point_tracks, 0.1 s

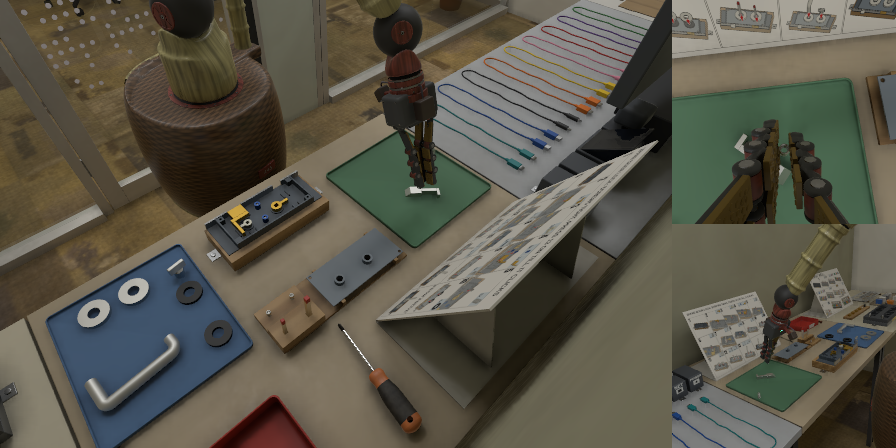R 175 -97 817, 26 83 50, -80 47 -37, 8. Base. Camera 1479, -1 -63 -77
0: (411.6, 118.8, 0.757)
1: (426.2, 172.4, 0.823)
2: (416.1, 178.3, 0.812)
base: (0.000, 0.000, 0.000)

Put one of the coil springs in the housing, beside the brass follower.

0: (382.9, 122.3, 0.740)
1: (394.1, 175.7, 0.815)
2: (386.7, 180.1, 0.807)
